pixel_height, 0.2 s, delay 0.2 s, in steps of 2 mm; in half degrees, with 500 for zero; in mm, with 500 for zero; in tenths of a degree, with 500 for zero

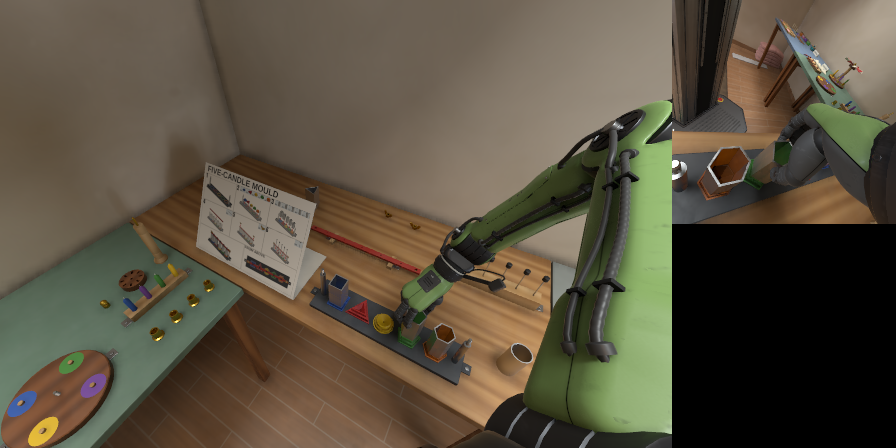R 188 605 317, -1 100 1, -91 0 -41, 36, tips 15 21 124, 24 71 125, 6 72 125, -11 43 55. Base. Camera 1506, 0 69 72, 100 0 0

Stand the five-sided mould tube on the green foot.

R414319443500500500485t501519495i498490497m500491497r500499500 B500500500
